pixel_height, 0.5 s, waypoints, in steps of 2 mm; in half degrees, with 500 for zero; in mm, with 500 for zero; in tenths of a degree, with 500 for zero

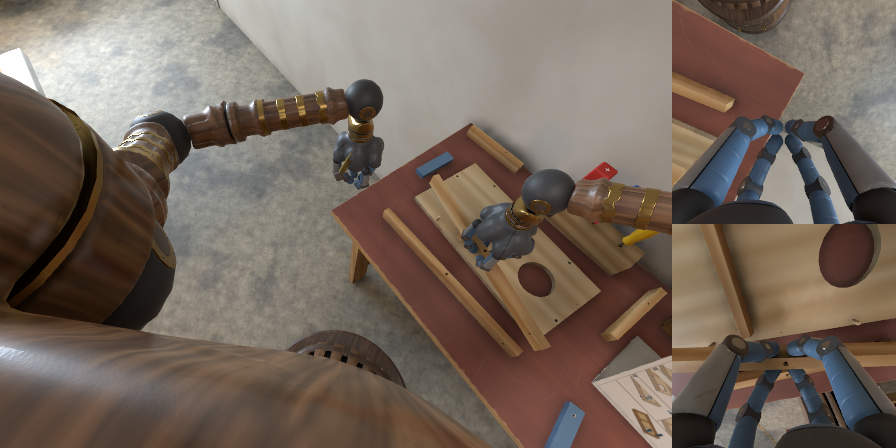R 378 772 306, 0 100 0, -40 0 -92, 25, tips 0 -22 178, 21 -2 178, -1 22 177, -21 3 178. L 56 771 532, 0 100 0, -95 0 -30, 12, tips 0 16 179, 16 0 179, 0 -16 179, -16 0 179. Base. Camera 877, 0 90 44, 100 0 0

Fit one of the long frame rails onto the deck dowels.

R481250043500481500485t499510495i490508495m508490495r513489493 L355177053500500500501t500500500i500500500m500500500r499500499 B500500500
